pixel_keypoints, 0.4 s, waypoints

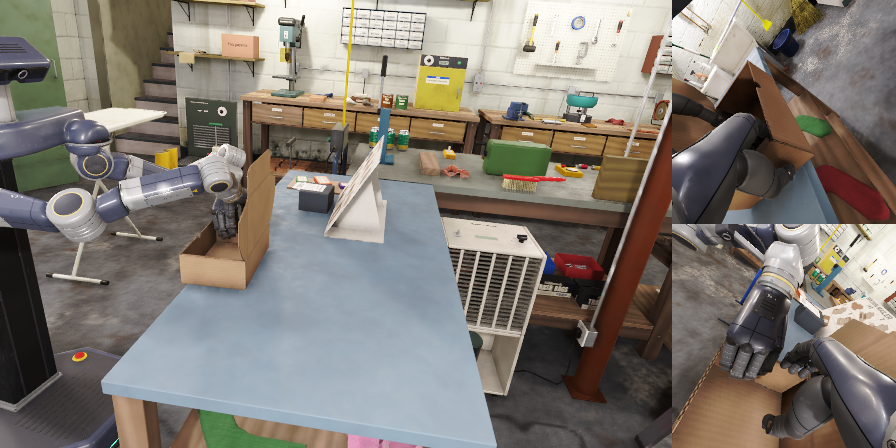R -266 -6 1210, -2 83 56, 25 -54 80, 64, tips 15 7 124, 21 86 125, 4 86 125, -13 87 121, -28 89 109. L -325 29 1292, 12 94 33, 13 -34 93, 3, tips 16 -40 122, 20 -59 124, 4 -59 124, -12 -60 120, -28 -59 109. Base. Camera 575, 7 -92 -38

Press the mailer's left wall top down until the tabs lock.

R401447517400512521412490514t500499500i500501500m500500500r500500500l500500500 L382456500391512497389515503t502474487i500514494m500509496r500501500l500501500
